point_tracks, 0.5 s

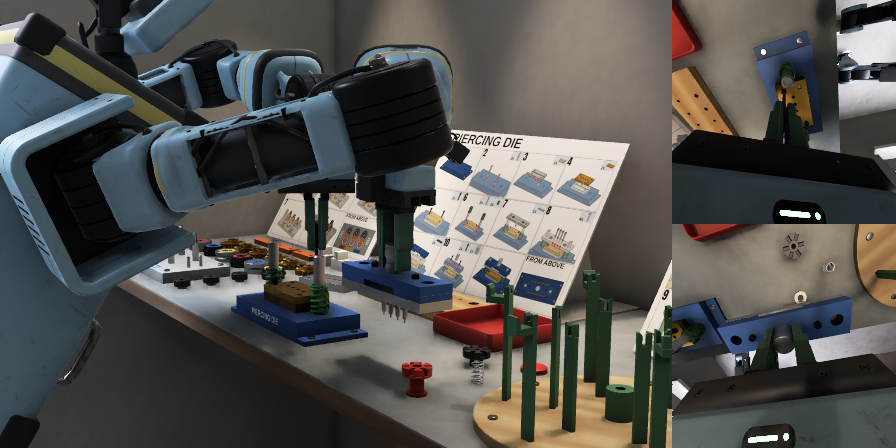R 74 45 1290, 1 99 15, 51 13 -85, 24. L -28 25 1496, 0 99 15, -100 1 -3, 4. Base. Camera 384, 0 -99 -15
0: (393.9, 163.5, 1.272)
1: (384.3, 255.8, 1.309)
2: (403.7, 261.3, 1.272)
10: (315.2, 158.2, 1.478)
11: (307.3, 240.3, 1.496)
12: (324.0, 240.2, 1.497)
base: (0.000, 0.000, 0.000)

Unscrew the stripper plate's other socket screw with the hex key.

0: (392.8, 158.2, 1.271)
1: (388.4, 252.1, 1.298)
2: (397.4, 254.6, 1.281)
10: (314.5, 155.9, 1.478)
11: (311.6, 237.1, 1.504)
12: (318.7, 239.0, 1.487)
